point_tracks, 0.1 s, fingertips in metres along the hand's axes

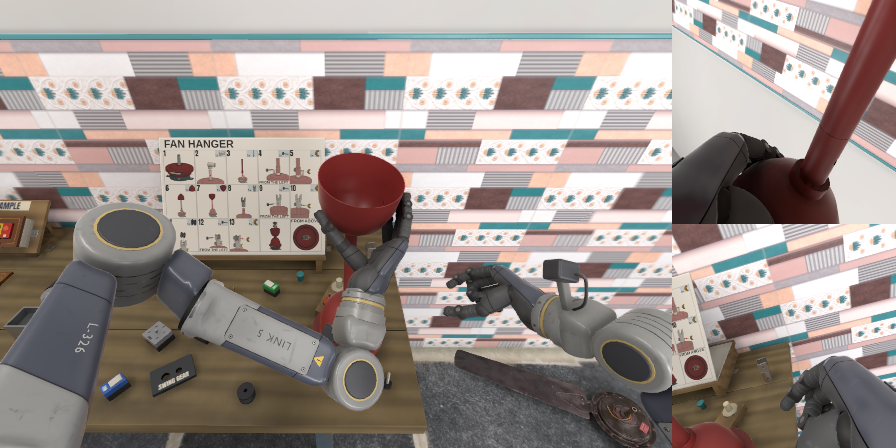R 200 124 522, -74 34 59, 34 -56 75, 29, tips 15 17 125, 15 77 125, 6 43 75, -10 41 65, -22 39 59. L 32 -28 474, -38 -91 16, -87 29 -41, 96, tips 15 14 122, 21 -102 125, 4 -106 125, -13 -107 121, -29 -107 100. Base. Head 0 36. Camera 1378, 0 -81 -59
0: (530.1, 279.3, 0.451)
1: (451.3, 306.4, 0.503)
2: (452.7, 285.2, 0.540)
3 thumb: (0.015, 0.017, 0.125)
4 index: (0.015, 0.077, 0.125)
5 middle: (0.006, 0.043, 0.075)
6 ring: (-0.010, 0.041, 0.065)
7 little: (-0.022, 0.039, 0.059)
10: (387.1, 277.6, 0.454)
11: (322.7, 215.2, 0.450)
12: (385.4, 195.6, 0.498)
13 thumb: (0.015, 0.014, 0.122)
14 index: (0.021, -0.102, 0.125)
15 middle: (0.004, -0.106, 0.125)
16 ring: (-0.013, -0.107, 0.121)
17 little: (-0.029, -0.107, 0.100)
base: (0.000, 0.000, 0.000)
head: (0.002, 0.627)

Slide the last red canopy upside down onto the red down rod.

0: (530.0, 279.3, 0.451)
1: (451.2, 306.3, 0.503)
2: (452.7, 285.2, 0.540)
4 index: (0.015, 0.076, 0.125)
5 middle: (0.006, 0.043, 0.074)
7 little: (-0.021, 0.039, 0.059)
10: (387.2, 276.0, 0.452)
11: (323.7, 213.8, 0.454)
12: (382.1, 195.7, 0.498)
13 thumb: (0.012, 0.003, 0.124)
14 index: (0.020, -0.092, 0.127)
15 middle: (0.005, -0.096, 0.126)
16 ring: (-0.011, -0.100, 0.123)
17 little: (-0.028, -0.107, 0.100)
